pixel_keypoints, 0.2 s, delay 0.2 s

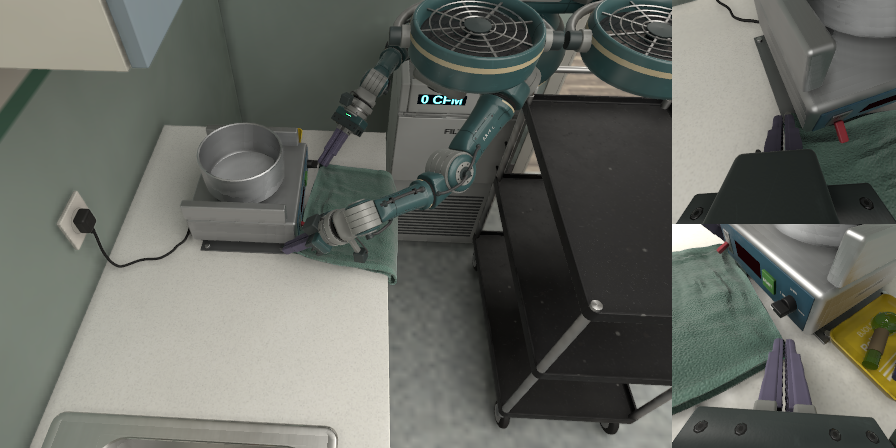R -30 -161 1224, -55 83 11, -73 -54 42, 3. L -102 51 1047, -66 27 70, 31 -75 58, 2. Camera 1796, 0 -62 -79

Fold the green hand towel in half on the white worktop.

R512347498490410497482402499 L486513503453525502448541499
